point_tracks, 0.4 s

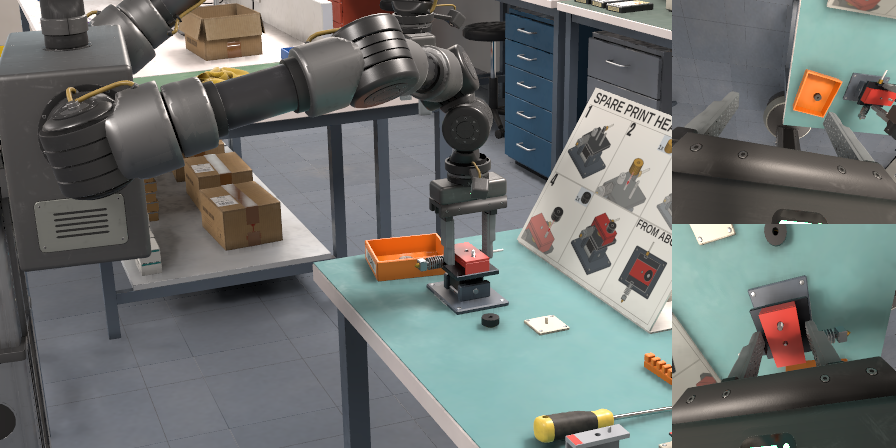R 207 45 1752, 5 94 33, -95 15 -29, 54. L 137 -215 1947, 5 94 33, 21 32 -92, 110. Camera 712, -5 -94 -33
0: (467.0, 178.7, 1.712)
1: (489.0, 248.4, 1.762)
2: (445.7, 255.7, 1.741)
10: (412.5, 30.4, 1.907)
11: (424.8, 107.6, 1.887)
12: (403.9, 91.6, 2.007)

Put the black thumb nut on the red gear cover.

0: (467.0, 160.3, 1.702)
1: (485.7, 231.0, 1.753)
2: (449.0, 237.9, 1.731)
10: (412.4, 30.4, 1.907)
11: (424.8, 107.6, 1.887)
12: (403.9, 91.6, 2.007)
